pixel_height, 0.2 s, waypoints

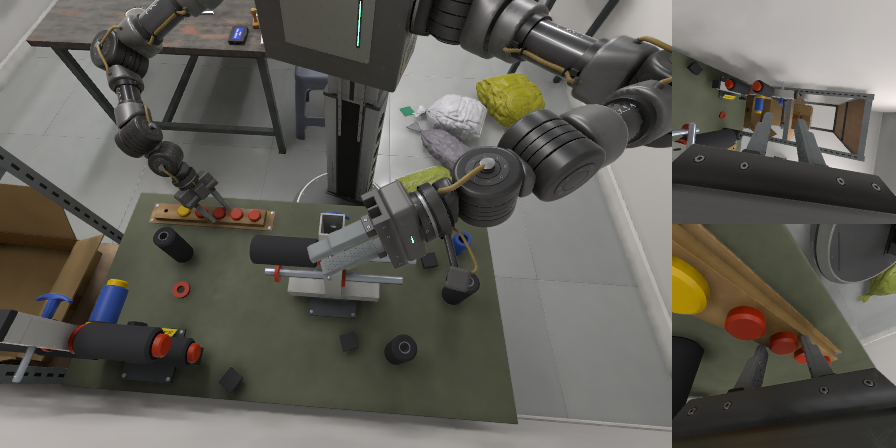R -360 845 472, 41 87 -28, 56 0 83, 47. L -14 373 141, -90 30 -31, -34 -93 11, 32. Base. Camera 884, 0 89 45, 100 0 0

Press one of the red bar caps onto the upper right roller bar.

R217211039500500500467 L324258511 B500500500
